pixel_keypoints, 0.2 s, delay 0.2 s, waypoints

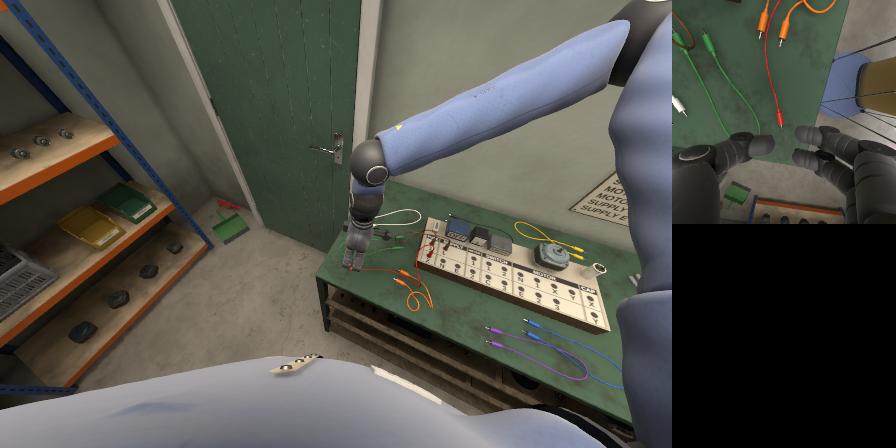R 66 104 729, -2 62 78, -31 74 -59, 20, tips 0 -22 159, 15 21 160, -15 21 160. Base. Camera 753, 0 -62 -79

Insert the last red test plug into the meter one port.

R520522533514541533513561525t500499500i500500500m500500500 B500500500
